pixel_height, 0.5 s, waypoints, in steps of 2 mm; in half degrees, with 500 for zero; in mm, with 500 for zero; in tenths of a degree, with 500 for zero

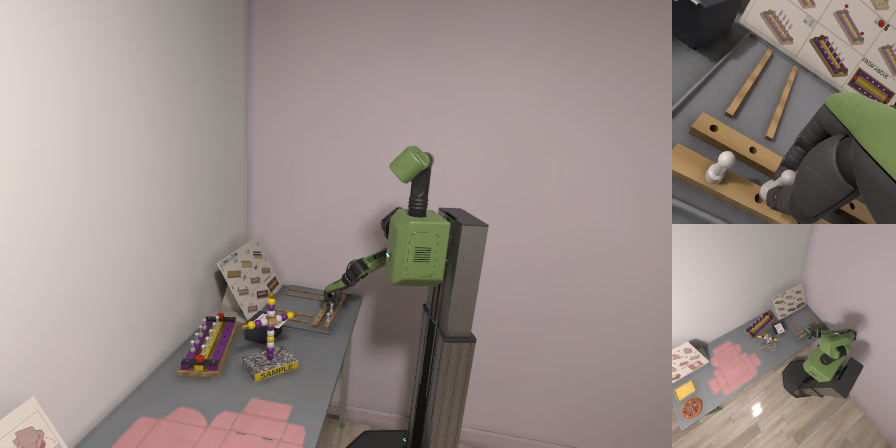R 32 828 1639, -1 100 0, -95 -1 31, 0, tips 15 37 124, 16 56 125, 6 44 69, -10 40 60. Base. Camera 895, 2 26 96, 100 -6 0

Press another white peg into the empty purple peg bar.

R317296056502504516500t501510497i502489496m500500496r500501496
